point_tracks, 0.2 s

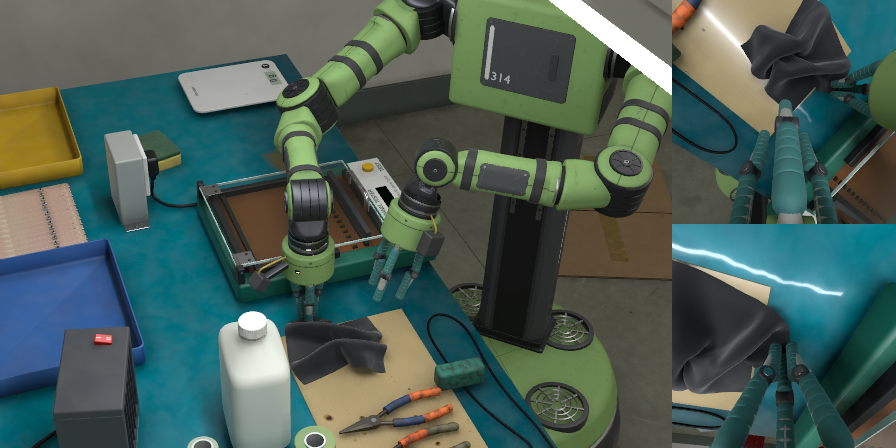R -46 146 1814, -2 80 60, -93 -24 29, 8. L 79 102 1774, -32 86 40, -94 -24 -24, 43. Camera 1974, 2 -80 -60
0: (307.2, 255.0, 1.742)
1: (314.7, 314.3, 1.810)
2: (299.1, 309.8, 1.818)
10: (410.1, 222.6, 1.726)
11: (365.6, 282.3, 1.766)
12: (402.2, 291.1, 1.781)

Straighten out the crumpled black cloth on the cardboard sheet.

0: (307.1, 256.3, 1.743)
1: (313.4, 315.0, 1.812)
2: (300.6, 311.3, 1.818)
10: (409.8, 223.0, 1.725)
11: (365.4, 282.7, 1.766)
12: (402.0, 291.5, 1.781)
